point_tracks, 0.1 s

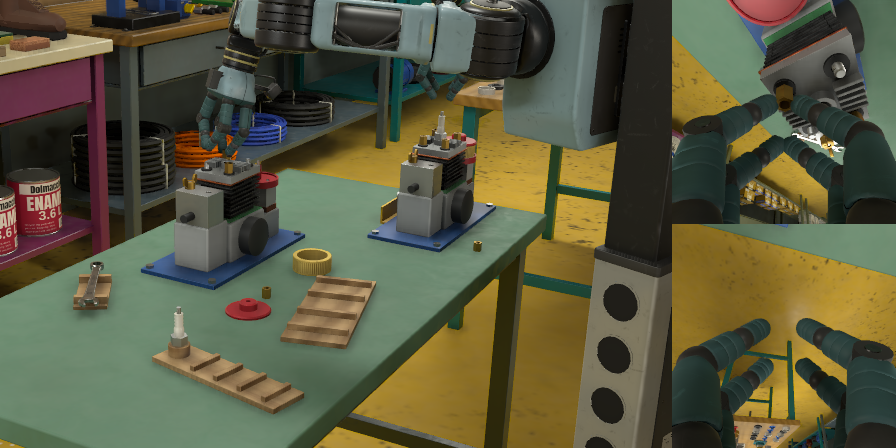R 218 -275 2176, 4 81 58, -97 -10 21, 19, tips 19 -18 131, 19 17 131, -19 17 131, -19 -17 131. L -202 -134 1815, -28 95 15, 56 29 -78, 8, tips 19 12 130, 19 -12 131, -19 -6 128, -19 6 128. Base. Camera 648, 3 -95 -32
0: (443.0, 34.6, 2.107)
1: (451.2, 89.2, 2.172)
2: (432.4, 87.8, 2.180)
3: (0.019, -0.018, 0.131)
4: (0.019, 0.017, 0.131)
5: (-0.019, 0.017, 0.131)
6: (-0.019, -0.017, 0.131)
10: (235.1, 75.9, 1.797)
11: (220.4, 146.1, 1.804)
12: (212.7, 142.3, 1.826)
13: (0.019, 0.012, 0.130)
14: (0.019, -0.012, 0.131)
15: (-0.019, -0.006, 0.128)
16: (-0.019, 0.006, 0.128)
base: (0.000, 0.000, 0.000)

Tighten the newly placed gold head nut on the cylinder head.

0: (442.9, 34.6, 2.107)
1: (451.1, 89.2, 2.172)
2: (432.4, 87.8, 2.180)
10: (236.0, 76.3, 1.794)
11: (217.2, 145.0, 1.810)
12: (214.3, 142.2, 1.828)
13: (0.019, 0.005, 0.128)
14: (0.019, 0.000, 0.126)
15: (-0.019, 0.000, 0.126)
16: (-0.019, 0.000, 0.125)
